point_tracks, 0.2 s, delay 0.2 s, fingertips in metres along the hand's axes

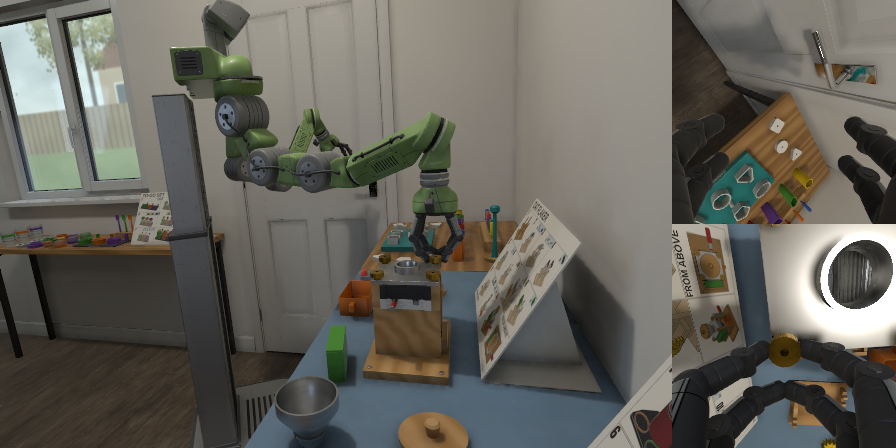R 218 65 899, 8 97 21, -94 1 33, 19, tips 18 -17 146, 18 18 146, -18 5 142, -18 -5 142. L 23 -277 1896, 50 67 55, 56 -73 39, 98, tips 19 57 147, 18 -57 147, -18 -57 147, -18 57 147. Base. Camera 466, -8 -97 -21
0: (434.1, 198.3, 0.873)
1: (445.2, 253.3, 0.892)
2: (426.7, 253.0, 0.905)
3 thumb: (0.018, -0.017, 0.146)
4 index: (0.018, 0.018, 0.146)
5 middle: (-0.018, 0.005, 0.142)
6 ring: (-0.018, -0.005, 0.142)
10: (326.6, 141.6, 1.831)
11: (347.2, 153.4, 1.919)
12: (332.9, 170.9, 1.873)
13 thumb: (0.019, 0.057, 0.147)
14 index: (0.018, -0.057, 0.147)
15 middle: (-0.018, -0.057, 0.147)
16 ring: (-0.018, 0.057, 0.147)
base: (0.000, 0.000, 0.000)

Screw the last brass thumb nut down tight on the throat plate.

0: (440.2, 198.7, 0.863)
1: (445.7, 255.5, 0.878)
2: (438.6, 252.8, 0.900)
3 thumb: (0.018, -0.007, 0.142)
4 index: (0.018, 0.001, 0.139)
5 middle: (-0.018, -0.001, 0.140)
6 ring: (-0.018, 0.000, 0.139)
10: (326.6, 141.5, 1.830)
11: (347.1, 153.4, 1.919)
12: (332.8, 170.9, 1.873)
